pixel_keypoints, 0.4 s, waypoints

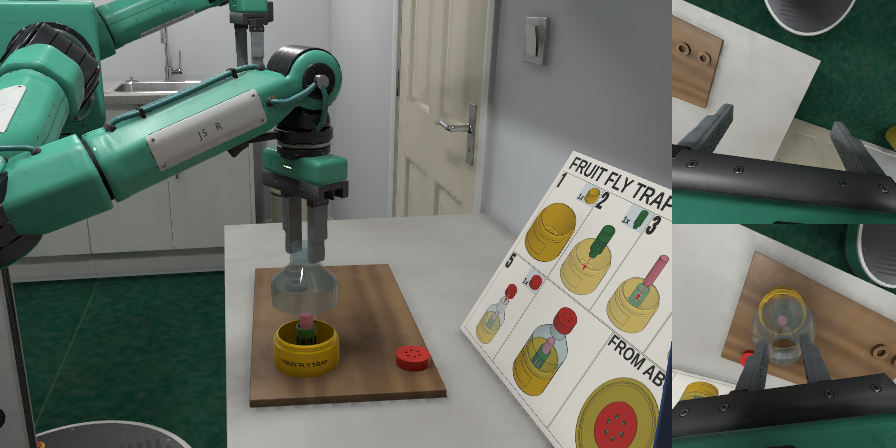R -39 29 843, -1 95 31, -65 -24 72, 35. L -163 -301 1276, -1 95 31, -35 -29 89, 110. Camera 461, 0 -95 -31

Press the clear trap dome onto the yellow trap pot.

R467398500479546504458532495 L411161500406257500422265500
